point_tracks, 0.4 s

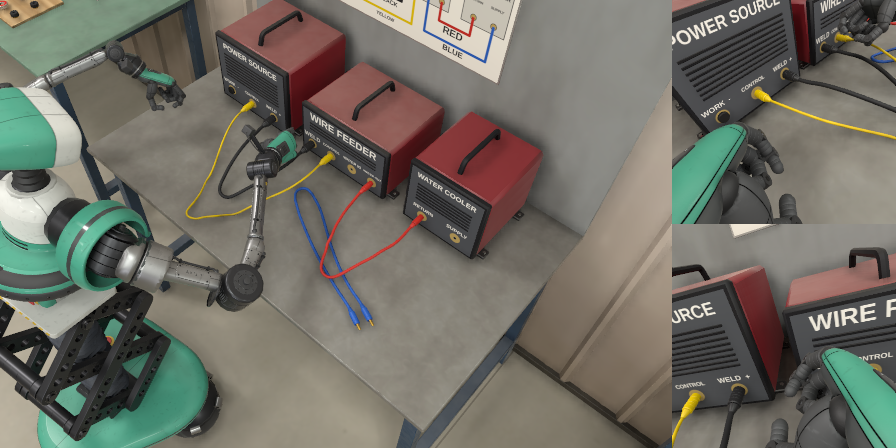R -180 -246 1808, -37 -22 90, 84 -50 22, 14, tips 17 27 106, 17 67 108, 6 44 74, -10 40 66, -22 40 59. L -499 -341 1886, 12 87 48, -93 27 -26, 12, tips 17 -27 106, 18 -66 107, 6 -44 75, -10 -40 66, -21 -39 60. Base. Camera 1398, 2 -61 -79
0: (284.8, 141.5, 1.699)
1: (267.2, 140.0, 1.804)
2: (277.3, 134.6, 1.811)
3: (0.017, 0.027, 0.106)
4: (0.017, 0.067, 0.108)
5: (0.006, 0.044, 0.074)
6: (-0.010, 0.040, 0.066)
7: (-0.022, 0.040, 0.059)
10: (158.3, 69.8, 1.829)
11: (163.1, 110.4, 1.882)
12: (173.8, 108.0, 1.891)
13: (0.017, -0.027, 0.106)
14: (0.018, -0.066, 0.107)
15: (0.006, -0.044, 0.075)
16: (-0.010, -0.040, 0.066)
17: (-0.021, -0.039, 0.060)
base: (0.000, 0.000, 0.000)

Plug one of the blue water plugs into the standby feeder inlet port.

0: (285.0, 141.8, 1.699)
1: (267.4, 140.2, 1.803)
2: (277.6, 134.7, 1.811)
3: (0.017, 0.026, 0.107)
4: (0.018, 0.067, 0.108)
7: (-0.021, 0.040, 0.058)
10: (158.5, 69.8, 1.828)
11: (163.2, 110.5, 1.882)
12: (174.0, 108.1, 1.890)
14: (0.018, -0.067, 0.107)
base: (-0.010, -0.111, -0.002)
